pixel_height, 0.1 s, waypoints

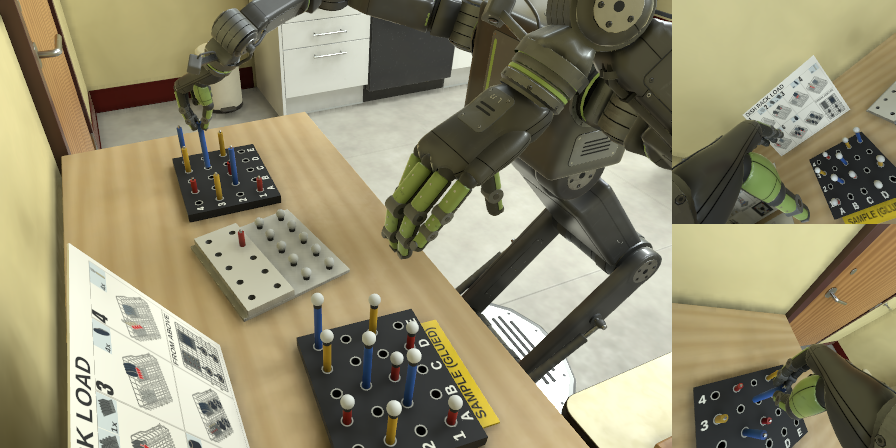R -282 508 994, 0 100 0, -91 0 42, 5, tips 15 36 124, 24 54 125, 6 56 125, -10 41 61, -22 41 55. L 110 318 420, 0 100 0, 93 0 38, 96, tips 15 12 123, 21 -106 124, 4 -106 125, -13 -107 122, -28 -104 102. Base. Camera 678, 0 61 79, 100 0 0

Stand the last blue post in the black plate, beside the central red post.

R201124158500498500495t500504499i499498500m500499499r500500500l500500500 L445218359500500500500 B500500500
